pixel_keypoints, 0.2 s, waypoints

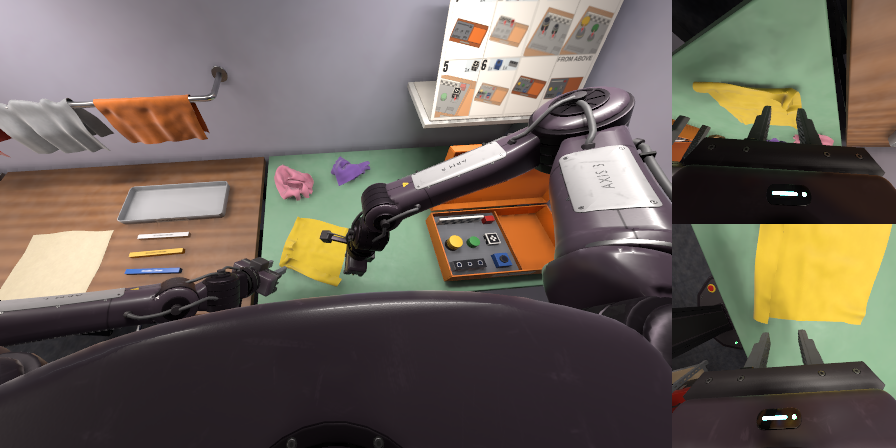R 36 115 659, -17 45 88, 11 -88 47, 40. L -175 127 654, 28 -6 96, -91 -35 24, 36. Base. Head -6 62. Camera 709, 0 -47 -88

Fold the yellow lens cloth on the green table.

R527520519516560514515531513 L419575497435555500453567498 B500500500
